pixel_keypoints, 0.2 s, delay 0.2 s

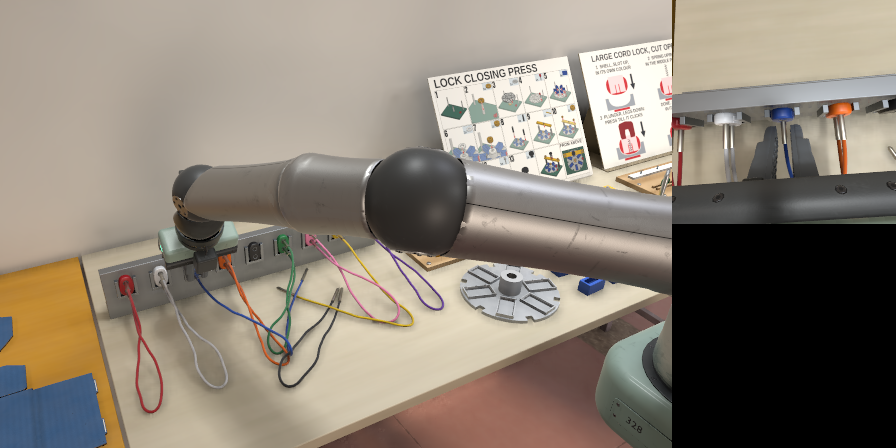R -232 78 956, -23 54 81, 89 -23 40, 13. Camera 606, 0 -87 -49

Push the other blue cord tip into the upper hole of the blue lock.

R383476479372539485392533483
